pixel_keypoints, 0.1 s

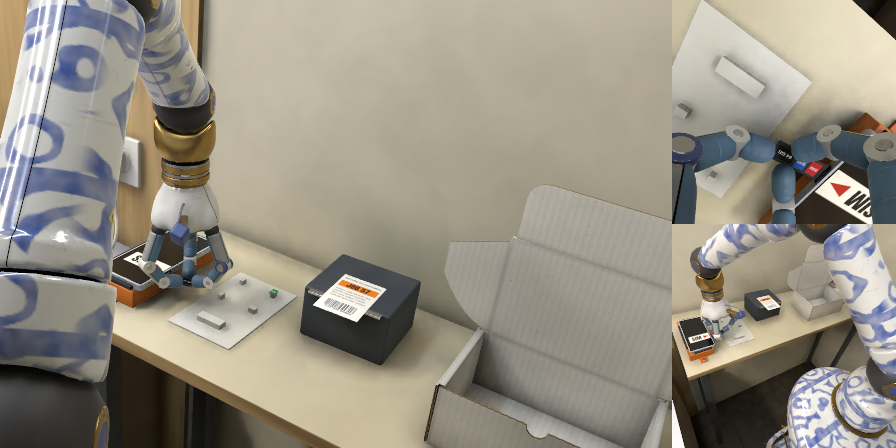R -200 80 979, -7 91 41, -91 -22 35, 15, tips 0 -16 132, 14 7 132, -13 7 132. Base. Camera 558, 12 -89 -44

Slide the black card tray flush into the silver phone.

R349465501357589504344584498t500501499i495499497m505498498 B500500500
